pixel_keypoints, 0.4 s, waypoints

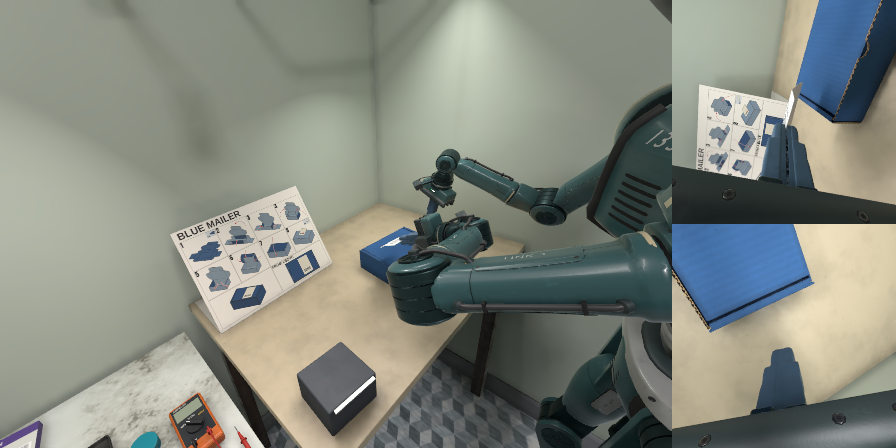R 330 -33 1054, -6 76 64, -47 -59 66, 0. L 188 42 820, -52 9 85, 35 93 11, 0. Base. Camera 615, -10 -88 -46

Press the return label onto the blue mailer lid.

R602441500595488497590481503 L604487647573496630573491631 B500500500
